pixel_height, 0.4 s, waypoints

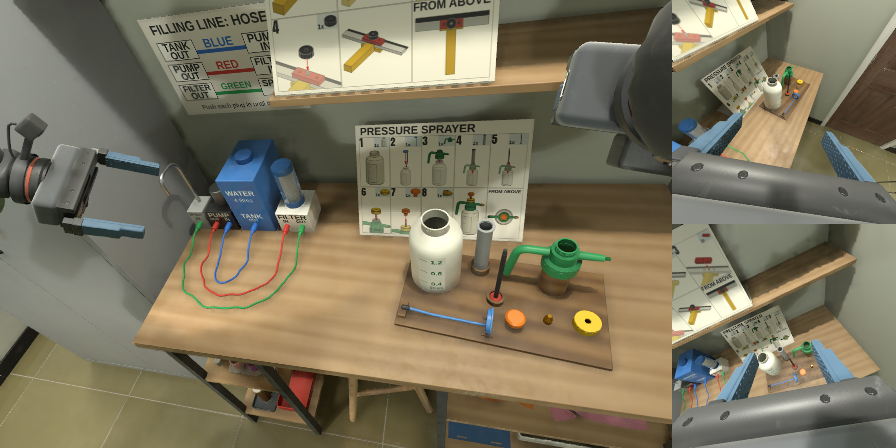R 199 218 285, 28 60 75, 91 8 -40, 74. L -359 343 415, 83 54 12, 6 12 -99, 110. Base. Camera 842, -14 73 67, 98 19 0

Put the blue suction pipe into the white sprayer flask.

R588167541511532531500 L199207442544509480500 B500500500
